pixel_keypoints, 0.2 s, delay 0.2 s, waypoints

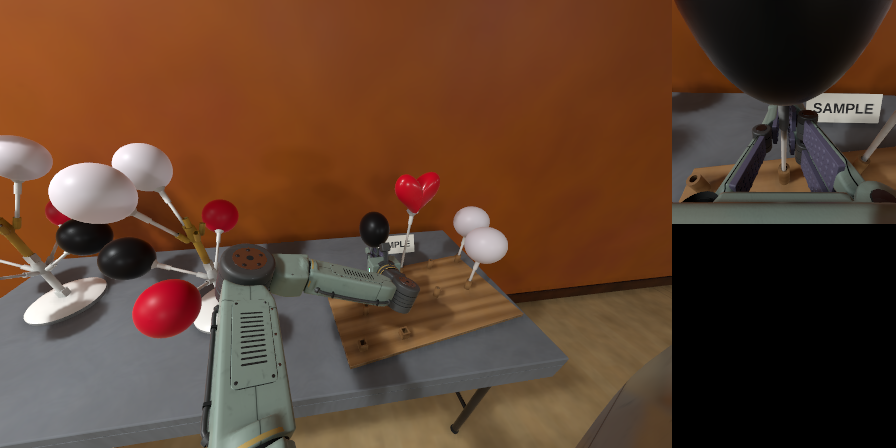R 122 94 778, -16 -31 94, 99 -8 14, 8. Base. Camera 639, 0 -85 -52

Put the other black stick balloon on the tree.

R540549449524525455529524455 B500500500
